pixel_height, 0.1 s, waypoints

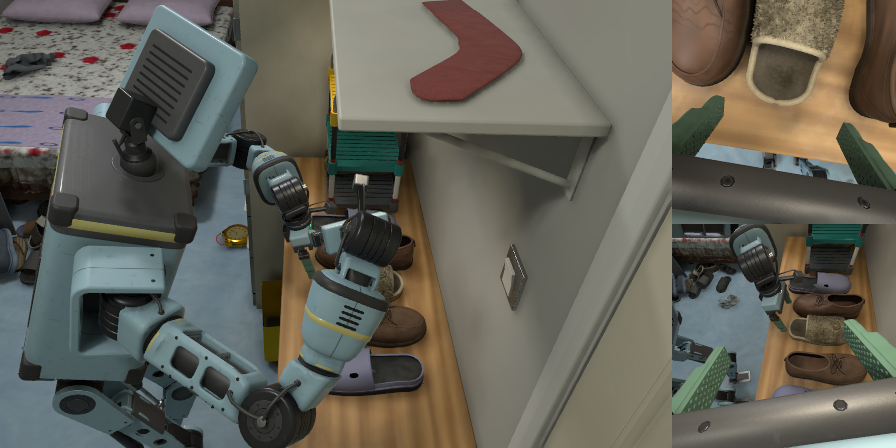R 48 706 831, -17 58 80, 95 -12 28, 110. L -10 1036 1098, 29 96 0, 1 -1 -100, 110. Base. Camera 1152, 3 64 77, 100 -5 0

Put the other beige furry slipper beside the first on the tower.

R343227446 L315264089500502499500 B500500500
